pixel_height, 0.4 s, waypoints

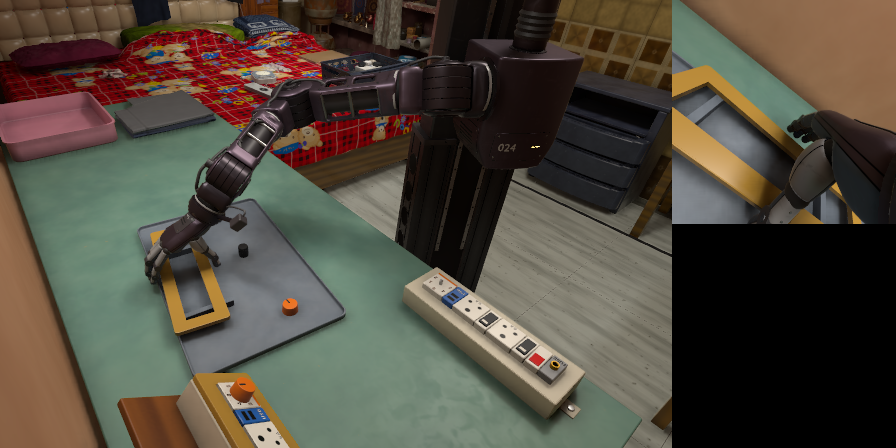R -255 542 588, -3 100 -2, -89 -3 -45, 81, tips 12 -18 99, 17 95 101, 4 97 102, -10 97 99, -24 94 81. Base. Camera 568, 3 58 81, 100 -4 0

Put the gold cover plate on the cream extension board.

R185272024t500501501i501500500m500499500r500500500l500500500 B500500500
